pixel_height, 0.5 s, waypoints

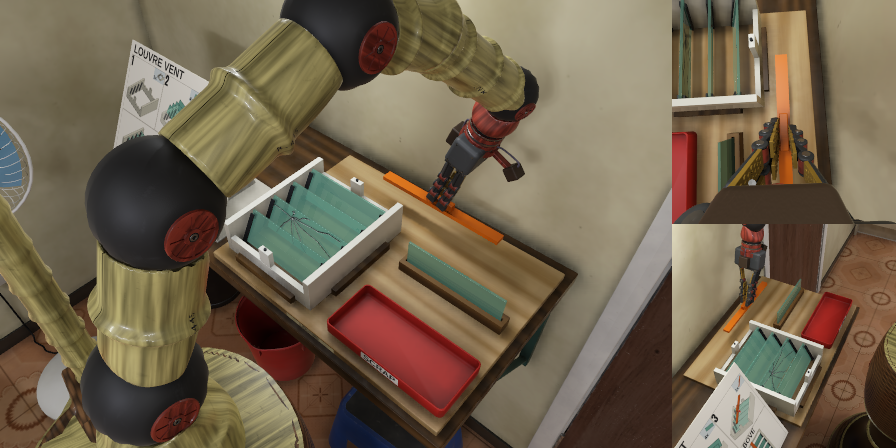R 187 725 776, -23 95 21, 69 1 72, 13. Camera 851, -2 72 70, 100 3 0

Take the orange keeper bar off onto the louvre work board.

R438220056500499499487
